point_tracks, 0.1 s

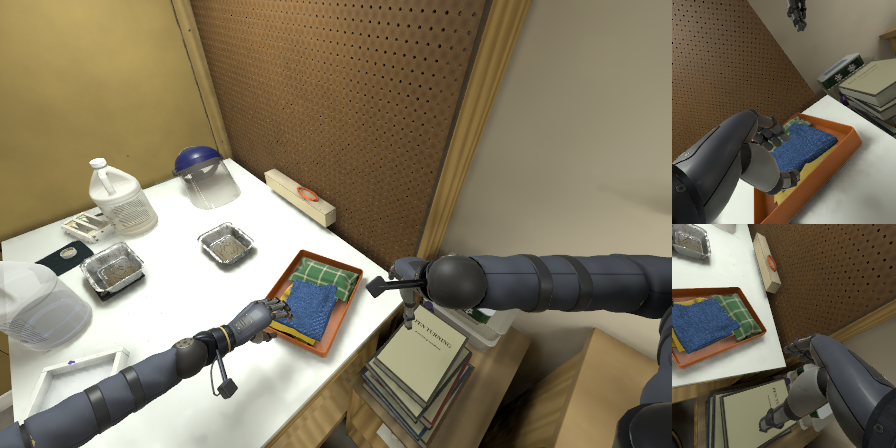R 136 154 570, 0 75 67, -8 -66 74, 96, tips 15 -11 123, 21 105 124, 4 105 126, -13 105 122, -27 102 104. L -142 261 697, 39 38 84, -61 79 -8, 44, tips 14 -17 125, 21 -77 126, 4 -77 126, -13 -77 122, -27 -79 110. Base. Head -14 42. Camera 1619, 0 -74 -67
0: (410.7, 258.8, 0.490)
1: (407.7, 322.2, 0.527)
2: (393.2, 274.2, 0.614)
3: (0.015, -0.011, 0.123)
4: (0.021, 0.105, 0.124)
5: (0.004, 0.105, 0.126)
6: (-0.013, 0.105, 0.122)
7: (-0.027, 0.102, 0.104)
10: (248.8, 321.0, 0.596)
11: (271.6, 335.1, 0.694)
12: (287.2, 314.4, 0.699)
13: (0.014, -0.017, 0.125)
14: (0.021, -0.077, 0.126)
15: (0.004, -0.077, 0.126)
16: (-0.013, -0.077, 0.122)
17: (-0.027, -0.079, 0.110)
base: (0.000, 0.000, 0.000)
head: (-0.243, 0.732)

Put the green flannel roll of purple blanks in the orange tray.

0: (410.7, 258.7, 0.491)
1: (407.7, 322.2, 0.527)
2: (393.3, 274.1, 0.614)
7: (-0.028, 0.103, 0.103)
10: (245.4, 315.6, 0.578)
11: (265.2, 334.7, 0.673)
12: (283.4, 310.1, 0.685)
13: (0.015, -0.013, 0.125)
14: (0.021, -0.079, 0.126)
15: (0.004, -0.080, 0.126)
16: (-0.013, -0.081, 0.122)
17: (-0.027, -0.083, 0.109)
head: (-0.246, 0.733)
